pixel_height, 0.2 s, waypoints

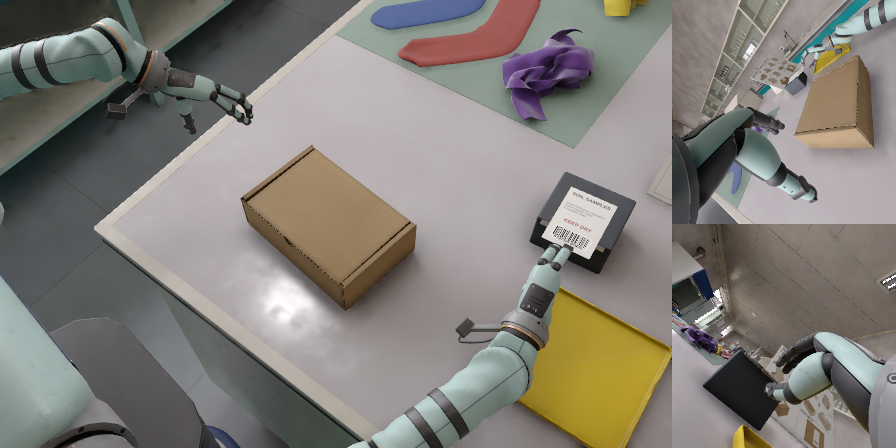R 275 845 509, 50 47 73, 27 -88 39, 25, tips 13 20 104, 18 58 106, 3 58 106. L -235 761 738, 26 97 0, -97 26 2, 81, tips 12 10 103, 18 -87 105, 4 -90 105. Base. Camera 924, -5 82 57, 100 6 0

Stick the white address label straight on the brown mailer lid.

R559252077500500500499t500500500i500500500m500500500 L218123163500500500499t499499500i500499499m500500500 B500500500
